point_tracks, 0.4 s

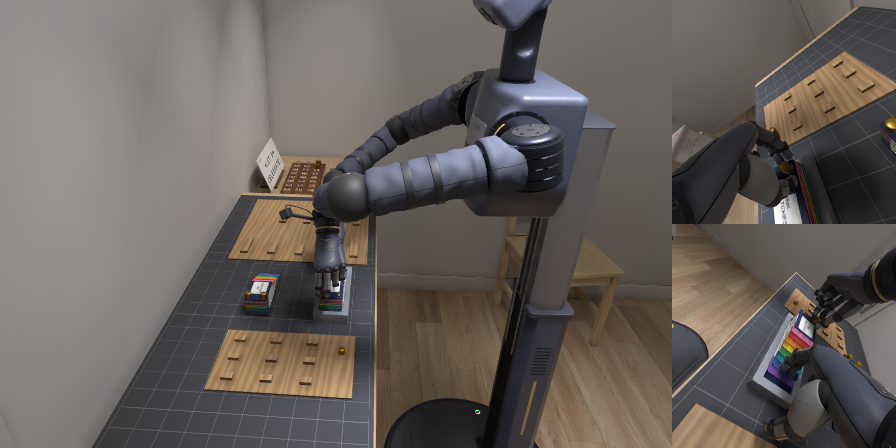R 2 104 1401, -1 89 45, -8 45 -89, 68, tips 15 5 124, 24 88 125, 6 88 125, -10 41 66, -22 39 59. L -33 161 1217, 0 88 47, -6 -47 88, 22, tips 15 -28 124, 24 -65 125, 6 -66 125, -10 -41 65, -21 -39 58. Base. Camera 802, 0 -88 -47
0: (336.3, 222.0, 1.346)
1: (336.9, 251.9, 1.440)
2: (334.5, 267.9, 1.362)
3: (0.015, 0.005, 0.124)
4: (0.024, 0.088, 0.125)
5: (0.006, 0.088, 0.125)
6: (-0.010, 0.041, 0.066)
7: (-0.022, 0.039, 0.059)
10: (321.3, 246.5, 1.161)
11: (321.4, 283.6, 1.235)
12: (322.1, 293.5, 1.198)
13: (0.015, -0.028, 0.124)
14: (0.024, -0.065, 0.125)
15: (0.006, -0.066, 0.125)
16: (-0.010, -0.041, 0.065)
17: (-0.021, -0.039, 0.058)
base: (0.000, 0.000, 0.000)

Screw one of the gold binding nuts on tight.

0: (336.3, 223.8, 1.349)
1: (337.3, 252.8, 1.444)
2: (334.9, 269.6, 1.366)
5: (0.006, 0.091, 0.126)
7: (-0.021, 0.040, 0.059)
10: (321.2, 245.9, 1.158)
11: (321.4, 283.1, 1.233)
12: (322.0, 293.2, 1.195)
13: (0.015, -0.029, 0.124)
17: (-0.021, -0.039, 0.059)
